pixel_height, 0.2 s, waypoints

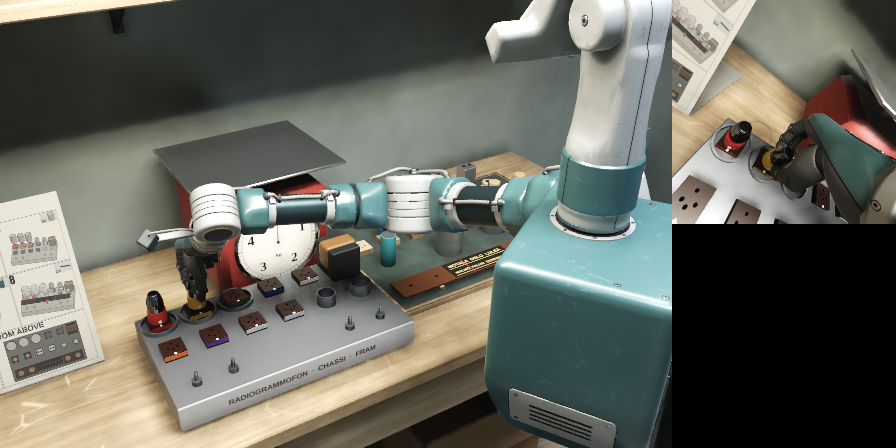R -262 678 991, -2 100 1, -49 -2 87, 20, tips 15 27 124, 23 63 125, 6 61 125, -10 43 56, -22 41 51. Base. Camera 779, -1 49 87, 100 3 0

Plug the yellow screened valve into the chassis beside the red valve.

R197295085500500499485t503525492i498487496m500487494r500500500l500500500 B500500500
